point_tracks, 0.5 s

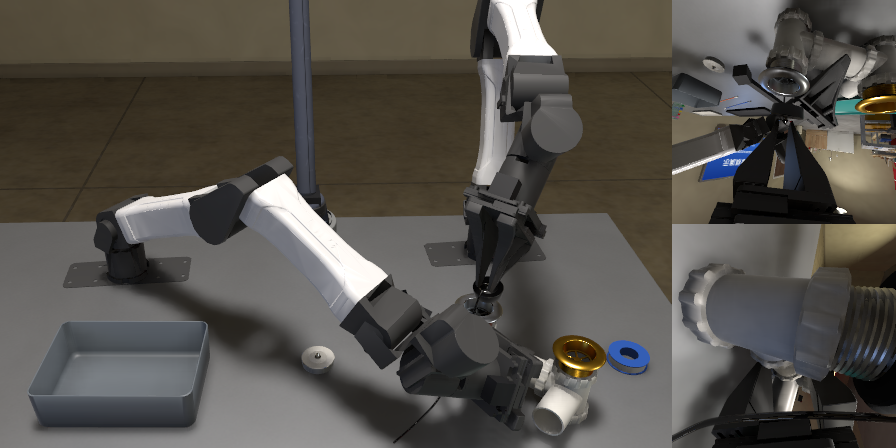R 242 185 917, 89 17 43, 27 -95 -18, 39. L 191 72 883, -44 89 -10, 79 33 -52, 14. Camera 677, 0 -85 -53
0: (444.3, 356.3, 0.865)
1: (512.3, 384.9, 0.922)
2: (526.5, 343.7, 0.911)
10: (525.2, 195.2, 0.895)
11: (498.4, 284.7, 0.874)
12: (474.2, 274.8, 0.892)

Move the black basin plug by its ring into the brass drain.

0: (444.2, 356.3, 0.865)
1: (513.5, 381.4, 0.921)
2: (525.2, 347.2, 0.912)
10: (588.2, 216.4, 0.850)
11: (561.0, 310.9, 0.832)
12: (541.7, 303.5, 0.844)
